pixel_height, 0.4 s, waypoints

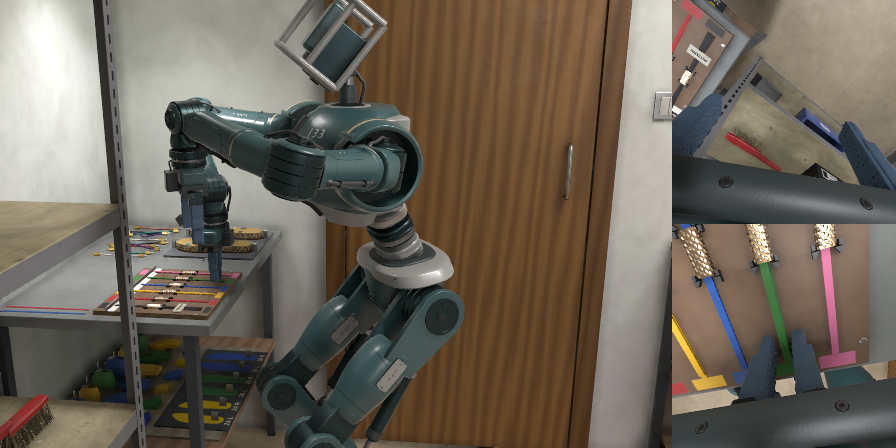R -290 555 1616, 0 100 0, 12 1 99, 15. L -270 351 1288, 0 100 0, 34 0 -94, 110. Base. Camera 582, 0 26 97, 100 0 0

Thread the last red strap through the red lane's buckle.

R203267048 L192228230 B500500500
